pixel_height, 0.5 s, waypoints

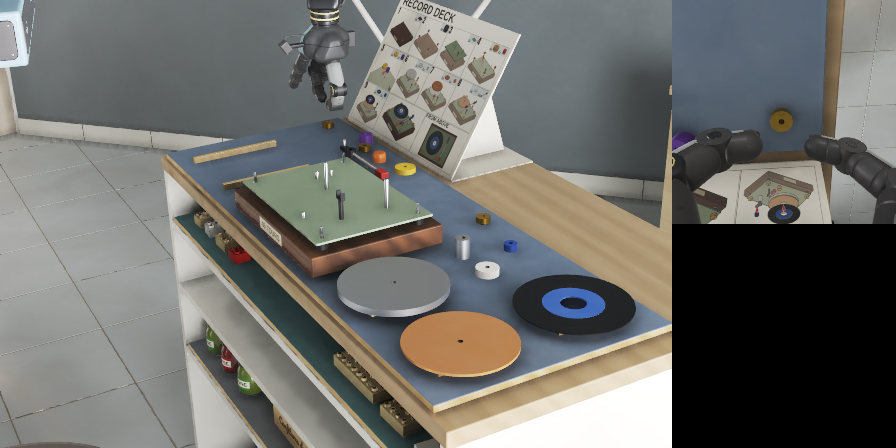R -48 728 2159, -2 100 1, -36 -2 93, 35, tips 0 -30 158, 30 125 157, 0 28 160, -30 122 159. Base. Camera 795, -2 42 91, 100 4 0

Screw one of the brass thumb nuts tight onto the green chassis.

R327112045501497498501t500500500i500500500m500500500r500503497 B500500500
